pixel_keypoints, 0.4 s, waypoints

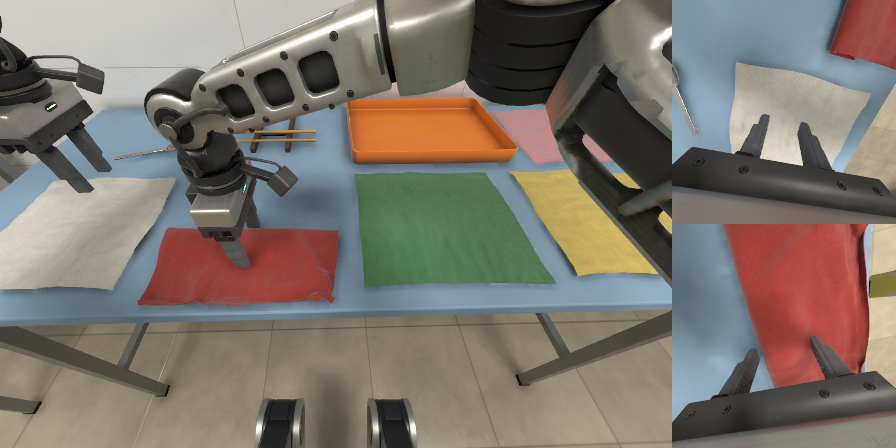R -142 25 414, 1 67 75, 2 75 -67, 72. L -387 -78 408, 0 66 75, 2 75 -66, 41. Base. Head 0 49. Camera 345, 0 -66 -75

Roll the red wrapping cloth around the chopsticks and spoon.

R387437509417493506405560508 L188308500 B500500500 E500500
